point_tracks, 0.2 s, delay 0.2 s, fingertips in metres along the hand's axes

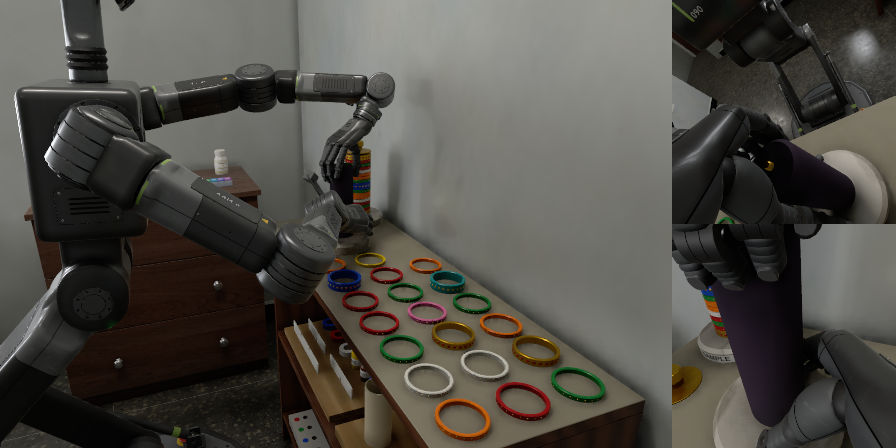R 16 15 1241, -23 46 86, 85 -32 41, 96, tips 16 -12 121, 21 105 125, 4 105 125, -12 105 122, -28 103 103. L 14 -123 1202, 1 94 33, 84 -19 50, 67, tips 15 -6 124, 21 -88 126, 4 -88 126, -13 -88 122, -27 -88 109. Base. Camera 475, -1 -94 -34
0: (354.0, 205.9, 1.138)
1: (321.6, 236.5, 1.217)
2: (360.3, 221.5, 1.264)
3 thumb: (0.016, -0.012, 0.121)
4 index: (0.021, 0.105, 0.125)
5 middle: (0.004, 0.105, 0.125)
6 ring: (-0.012, 0.105, 0.122)
7 little: (-0.028, 0.103, 0.103)
10: (340.3, 123.9, 1.162)
11: (355.3, 170.7, 1.224)
12: (325.7, 175.5, 1.180)
13 thumb: (0.015, -0.006, 0.124)
14 index: (0.021, -0.088, 0.126)
15 middle: (0.004, -0.088, 0.126)
16 ring: (-0.013, -0.088, 0.122)
17 little: (-0.027, -0.088, 0.109)
base: (0.000, 0.000, 0.000)

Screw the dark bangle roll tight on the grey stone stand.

0: (353.9, 207.9, 1.139)
1: (321.2, 238.3, 1.217)
2: (359.9, 223.7, 1.265)
3 thumb: (0.011, -0.014, 0.120)
4 index: (0.021, 0.104, 0.125)
5 middle: (0.004, 0.104, 0.125)
6 ring: (-0.014, 0.100, 0.123)
10: (340.0, 124.5, 1.161)
11: (345.7, 169.7, 1.240)
12: (334.7, 177.8, 1.163)
13 thumb: (0.015, -0.005, 0.124)
14 index: (0.021, -0.087, 0.126)
16 ring: (-0.012, -0.088, 0.122)
17 little: (-0.027, -0.089, 0.110)
